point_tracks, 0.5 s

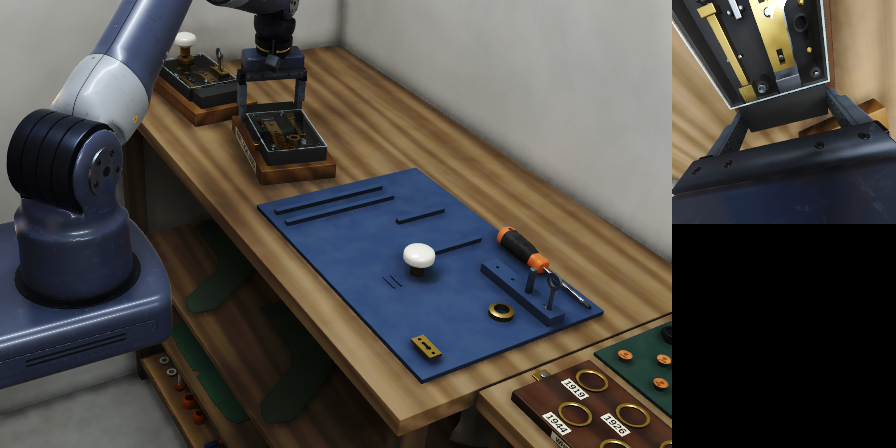R -127 -224 1663, -9 81 58, -95 12 -31, 100. Base. Camera 755, 7 -84 -53
0: (272.3, 50.8, 1.593)
1: (299.0, 105.7, 1.681)
2: (239.3, 110.3, 1.644)
base: (0.000, 0.000, 0.000)

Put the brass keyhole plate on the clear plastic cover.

0: (272.5, 48.9, 1.590)
1: (301.7, 103.8, 1.680)
2: (236.9, 108.8, 1.640)
